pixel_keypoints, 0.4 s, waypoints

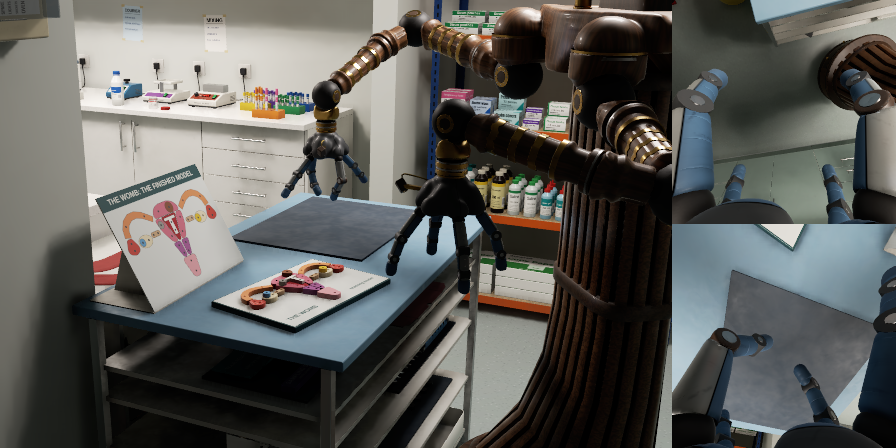R -30 -92 2437, -1 96 29, -63 -23 74, 50, tips 0 -35 179, 146 0 158, 0 35 179, -146 0 157. L 215 80 1626, -1 96 28, -16 -28 95, 195, tips 0 110 179, 110 0 179, 0 -110 179, -110 0 179. Base. Camera 774, 1 -96 -29

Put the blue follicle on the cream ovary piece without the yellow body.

done
